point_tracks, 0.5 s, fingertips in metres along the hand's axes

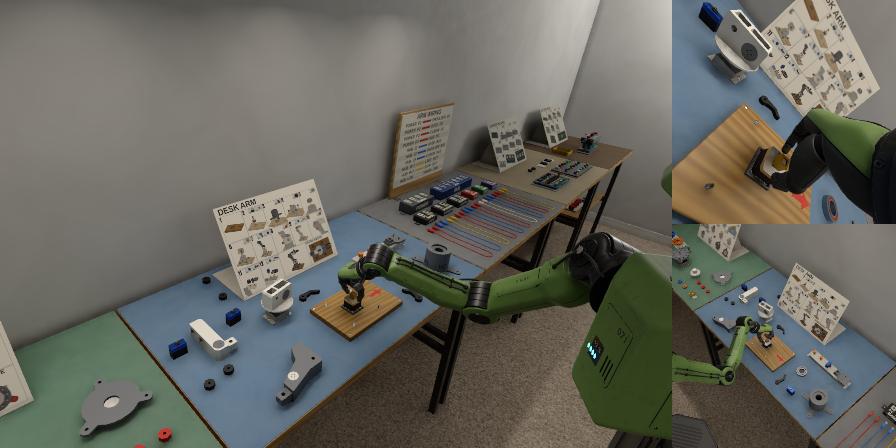R 52 212 1236, 13 77 62, -70 -37 61, 20, tips 15 23 124, 15 71 125, 7 43 72, -10 40 65. Base. Camera 826, 6 -88 -46
0: (347.5, 265.2, 1.161)
1: (356.9, 296.3, 1.224)
2: (347.3, 290.1, 1.248)
3 thumb: (0.015, 0.023, 0.124)
4 index: (0.015, 0.071, 0.125)
5 middle: (0.007, 0.043, 0.072)
6 ring: (-0.010, 0.040, 0.065)
base: (0.000, 0.000, 0.000)

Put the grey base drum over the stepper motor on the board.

0: (347.3, 257.4, 1.149)
1: (356.7, 289.2, 1.211)
2: (347.7, 283.3, 1.235)
4 index: (0.015, 0.070, 0.125)
5 middle: (0.006, 0.044, 0.074)
base: (0.000, 0.000, -0.001)
